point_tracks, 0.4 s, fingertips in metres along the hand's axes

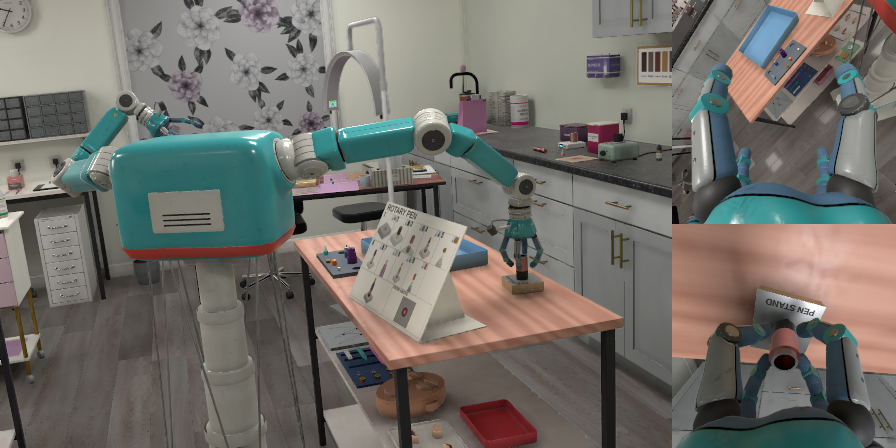R 500 105 1983, 9 97 23, 42 -24 87, 41, tips 0 -27 122, 27 0 122, 0 28 122, -28 0 122. L -480 -255 2322, 81 58 5, 0 8 -100, 126, tips 0 73 123, 73 0 123, 0 -73 123, -73 0 123. Base. Camera 658, -9 -97 -22
0: (519.0, 218.7, 1.956)
1: (518.2, 265.3, 1.957)
2: (522.8, 258.7, 2.010)
3 thumb: (0.000, -0.027, 0.122)
4 index: (0.027, 0.000, 0.122)
5 middle: (0.000, 0.028, 0.122)
6 ring: (-0.028, 0.000, 0.122)
10: (151.4, 119.8, 2.316)
11: (177.9, 141.4, 2.249)
12: (187.4, 142.7, 2.395)
13 thumb: (0.000, 0.073, 0.123)
14 index: (0.073, 0.000, 0.123)
15 middle: (0.000, -0.073, 0.123)
16 ring: (-0.073, 0.000, 0.123)
base: (0.000, 0.000, 0.000)

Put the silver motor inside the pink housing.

0: (518.6, 212.7, 1.953)
1: (517.7, 259.5, 1.952)
2: (522.5, 252.8, 2.008)
3 thumb: (0.000, -0.029, 0.123)
4 index: (0.029, 0.000, 0.123)
5 middle: (0.000, 0.028, 0.123)
6 ring: (-0.028, 0.000, 0.123)
